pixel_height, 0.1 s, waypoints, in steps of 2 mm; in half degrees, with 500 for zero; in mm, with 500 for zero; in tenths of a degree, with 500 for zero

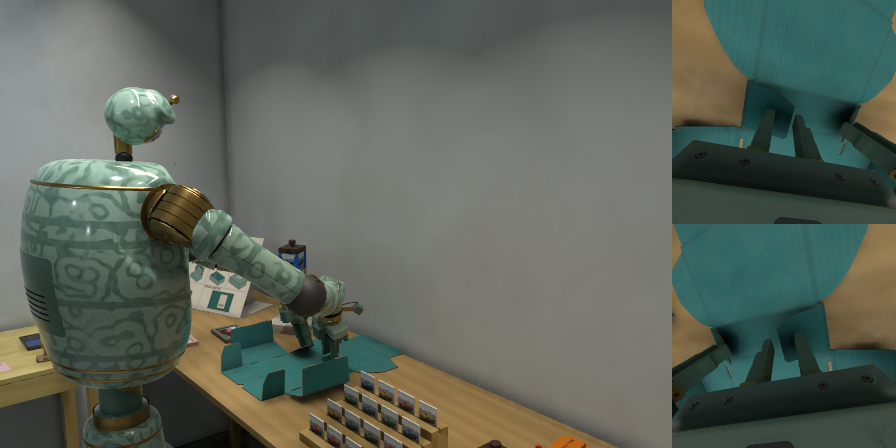R -24 651 1630, 0 94 33, 57 27 -78, 29. L -97 653 1729, 30 95 -9, 58 -26 -77, 26. Base. Camera 1459, 0 17 99, 100 1 0

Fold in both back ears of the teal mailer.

R335343423471498492515 L293326423513496524518 B500500500
